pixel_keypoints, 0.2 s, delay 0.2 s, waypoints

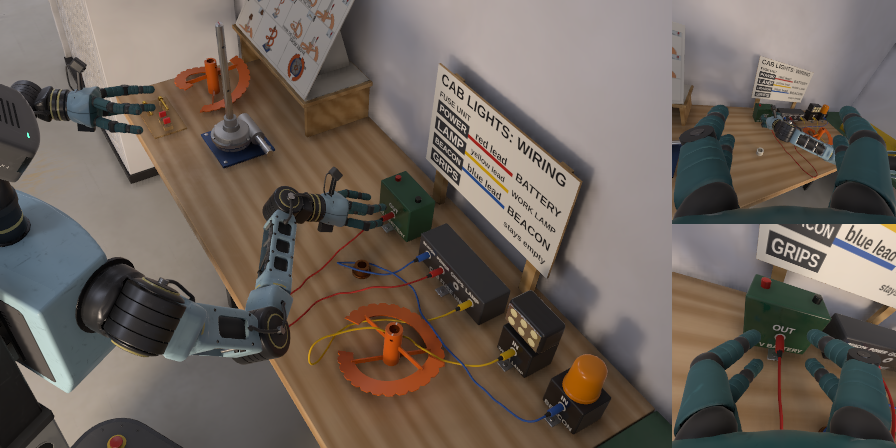R 78 -32 1570, 85 2 53, 48 37 -79, 47, tips 19 -32 131, 19 32 131, -19 33 131, -19 -32 131. L -370 -220 1352, 100 4 8, 5 46 -89, 112, tips 19 66 131, 19 -66 131, -19 -66 131, -19 66 131. Base. Camera 1180, 1 -70 -72

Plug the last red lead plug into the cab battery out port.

R479438445508446460527469465t500500500i500500500m500500500r500501500 L243323500300344500313312500 B500500500
